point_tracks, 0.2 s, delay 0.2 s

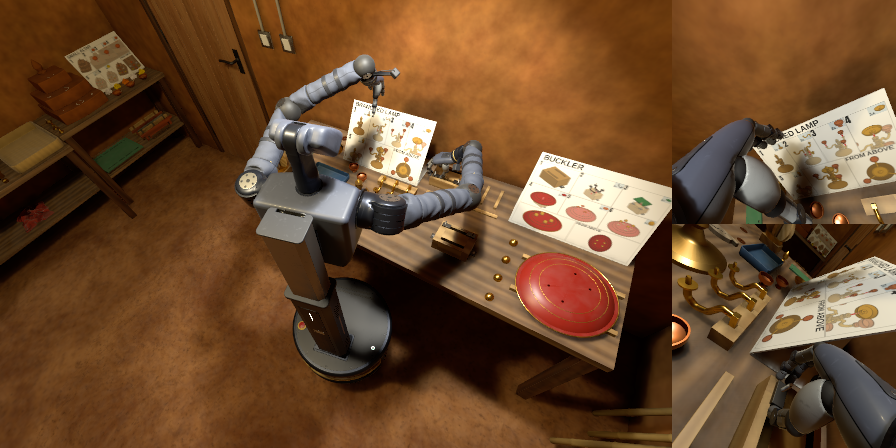R 463 -228 1481, 5 55 83, -83 -44 34, 34, tips 15 23 125, 24 72 126, 6 73 126, -10 40 66, -21 39 60. L 165 -486 1273, 12 59 80, -32 78 -53, 96, tips 15 12 123, 21 -106 124, 4 -106 125, -13 -107 122, -28 -104 102. Base. Camera 1165, -12 -59 -80
0: (441.3, 154.6, 1.381)
1: (440.9, 175.8, 1.472)
2: (429.9, 171.3, 1.491)
3: (0.015, 0.023, 0.125)
4: (0.024, 0.072, 0.126)
5: (0.006, 0.073, 0.126)
6: (-0.010, 0.040, 0.066)
7: (-0.021, 0.039, 0.060)
10: (376.1, 71.2, 1.177)
11: (372.8, 109.1, 1.243)
12: (380.3, 92.1, 1.304)
13: (0.015, 0.012, 0.123)
14: (0.021, -0.106, 0.124)
15: (0.004, -0.106, 0.125)
16: (-0.013, -0.107, 0.122)
17: (-0.028, -0.104, 0.102)
base: (0.000, 0.000, 0.000)

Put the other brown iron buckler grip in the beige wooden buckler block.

0: (441.2, 154.7, 1.382)
1: (438.9, 175.2, 1.476)
2: (431.7, 172.2, 1.488)
3: (0.016, 0.035, 0.122)
4: (0.024, 0.065, 0.125)
5: (0.006, 0.066, 0.124)
6: (-0.010, 0.040, 0.063)
7: (-0.021, 0.039, 0.056)
10: (376.1, 71.2, 1.178)
11: (372.9, 109.1, 1.243)
12: (380.4, 92.1, 1.304)
